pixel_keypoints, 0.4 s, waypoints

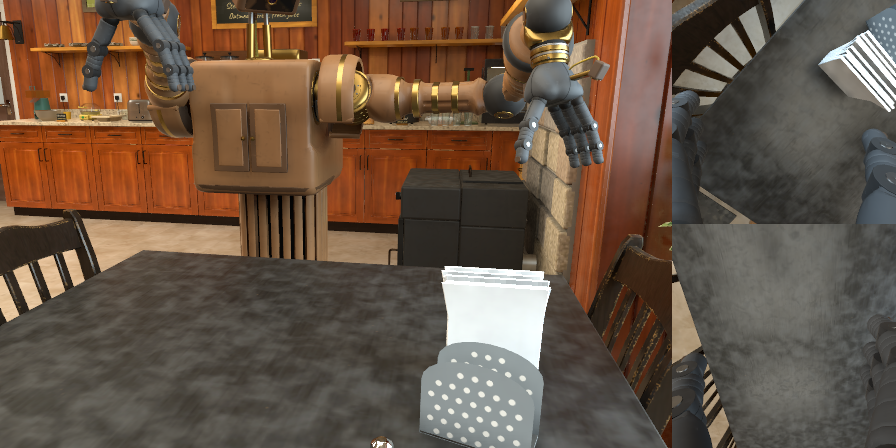R -294 -211 795, 0 97 24, 98 5 -19, 126, tips 0 -75 145, 23 74 147, 0 74 147, -23 74 147. L 357 -112 883, 5 100 -3, -89 3 -46, 126, tips 0 76 145, 23 -74 147, 0 -74 147, -23 -74 147. Camera 418, 0 -97 -24

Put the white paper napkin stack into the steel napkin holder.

R292155500256285500346284500 L715331469702437436742447481
